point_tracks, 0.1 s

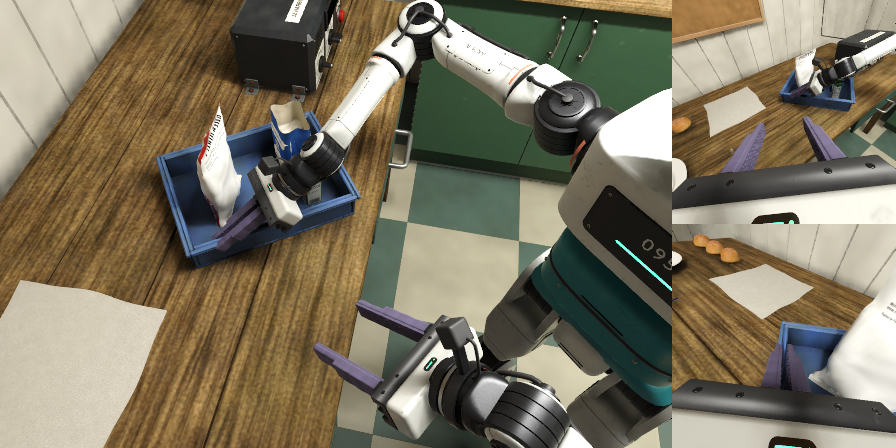R -217 32 1005, -75 59 30, -39 -76 53, 8. L 13 140 688, -64 -18 75, 67 -61 42, 70. Camera 1786, 0 -57 -82
0: (265.4, 201.7, 0.970)
1: (222.7, 245.8, 0.998)
2: (218.7, 234.4, 1.013)
10: (414.1, 366.2, 0.597)
11: (367.5, 307.2, 0.707)
12: (321.3, 355.4, 0.669)

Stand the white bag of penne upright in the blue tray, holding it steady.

0: (251.3, 192.1, 0.982)
1: (207.4, 229.0, 1.021)
2: (206.1, 220.7, 1.032)
10: (413.7, 366.0, 0.598)
11: (367.3, 307.1, 0.707)
12: (321.1, 355.3, 0.669)
